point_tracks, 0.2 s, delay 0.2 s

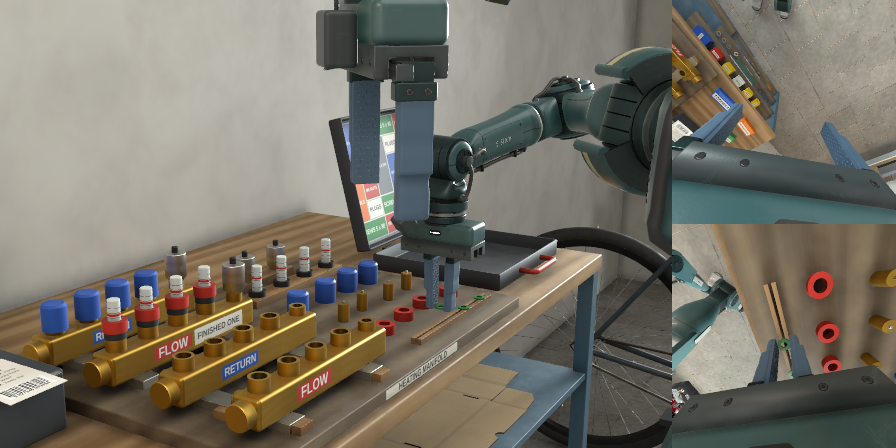R 151 111 1322, 0 97 24, -84 -13 53, 17. L 34 -28 617, 0 97 24, 20 23 -95, 110. Base. Camera 480, 0 -97 -24
0: (442.2, 219.0, 1.294)
1: (451.4, 302.0, 1.313)
2: (428.5, 297.5, 1.332)
10: (387.3, -2.1, 0.589)
11: (412.6, 201.2, 0.555)
12: (362.6, 164.7, 0.679)
base: (0.000, 0.000, 0.000)

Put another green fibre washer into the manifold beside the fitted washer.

0: (411.3, 204.9, 1.219)
1: (420.6, 292.9, 1.239)
2: (398.6, 288.6, 1.257)
10: (386.5, -1.8, 0.589)
11: (411.9, 201.5, 0.555)
12: (362.0, 165.0, 0.679)
